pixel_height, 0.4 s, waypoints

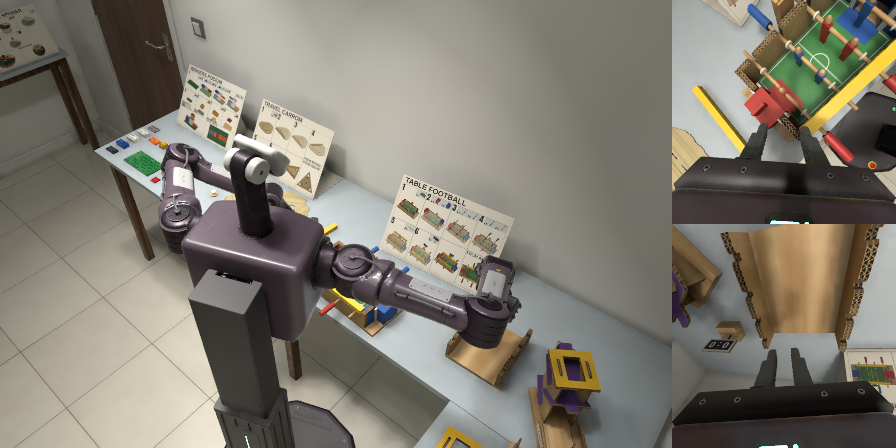R 478 1294 987, 40 90 14, -71 21 68, 20. L -128 1312 1284, 33 93 15, -7 18 -98, 46. Base. Camera 1446, -1 68 74, 100 2 0

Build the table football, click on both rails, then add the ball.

R504315152 L291236123489447489500 B500500500
